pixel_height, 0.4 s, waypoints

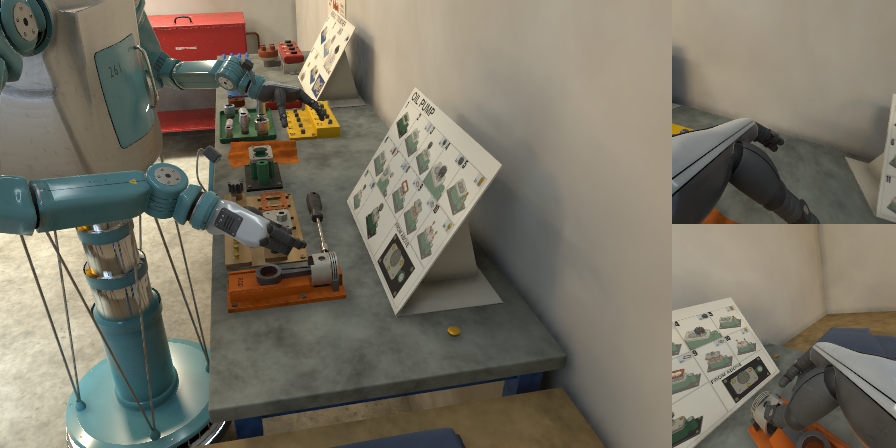R -81 476 775, 67 56 48, 58 0 -82, 18, tips 15 24 125, 16 70 125, 6 44 74. L -89 456 1330, 50 57 -65, -79 0 -62, 96, tips 15 12 123, 21 -106 124, 4 -106 125. Base. Camera 588, -1 50 86, 100 1 0

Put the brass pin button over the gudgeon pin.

R291237112500500500501t500500500i500500500m500500500 L303118132t500500500 B502484515
